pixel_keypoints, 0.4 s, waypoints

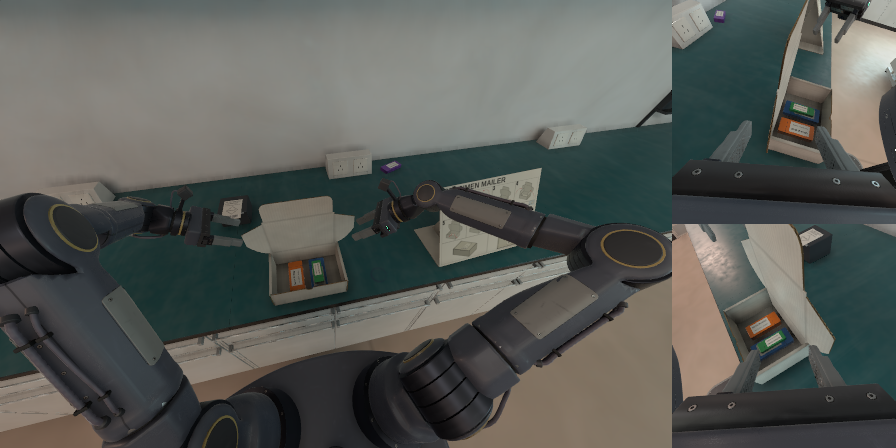R 70 14 679, -74 36 57, 25 -64 72, 61. L -288 23 649, 77 19 60, 38 62 -69, 80. Base. Camera 741, 0 -66 -75

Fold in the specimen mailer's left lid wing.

R554456562521498528519473525 L354478560399511536402477530 B500500500
